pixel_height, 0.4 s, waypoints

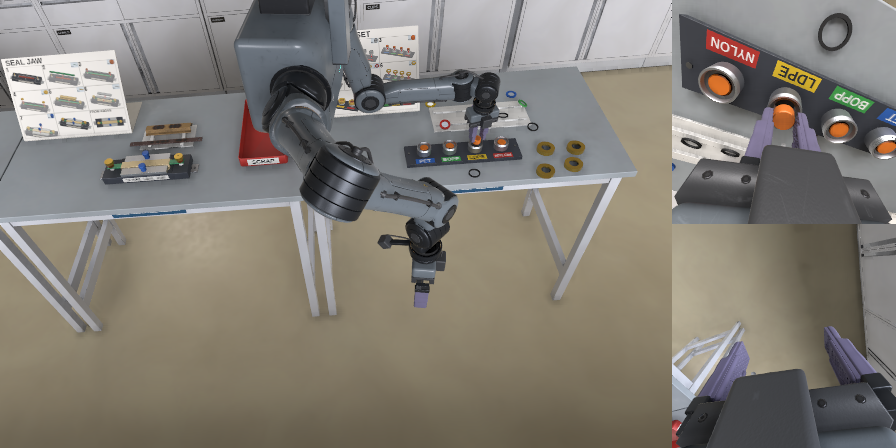R 131 1031 663, 0 100 0, -14 0 -99, 94. L 399 1191 1344, 1 100 8, -97 3 -24, 27. Base. Camera 1265, -5 77 64, 100 6 0

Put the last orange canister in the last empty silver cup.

R420283234 L476139057500500500494 B500500500
